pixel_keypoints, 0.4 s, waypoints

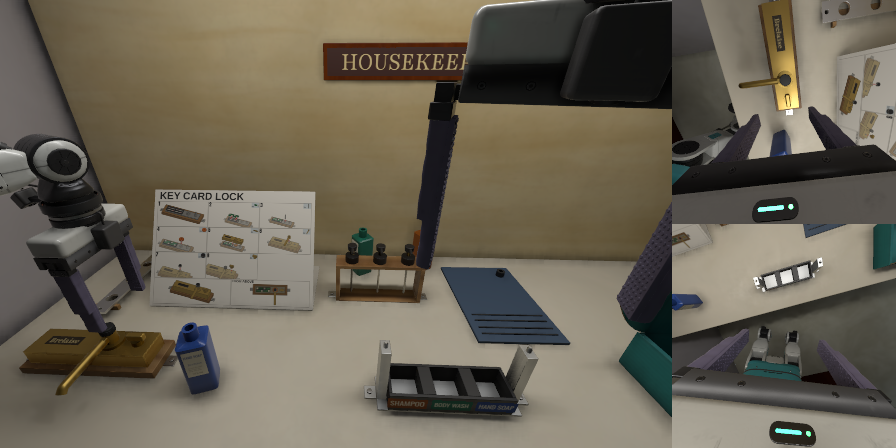R 141 36 218, 0 89 45, 90 19 -38, 128. L -388 140 508, -1 89 46, 4 -46 89, 90. Base. Camera 523, 0 -89 -45

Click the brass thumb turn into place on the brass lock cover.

R742314501 L251516460300577466252644457 B500500500
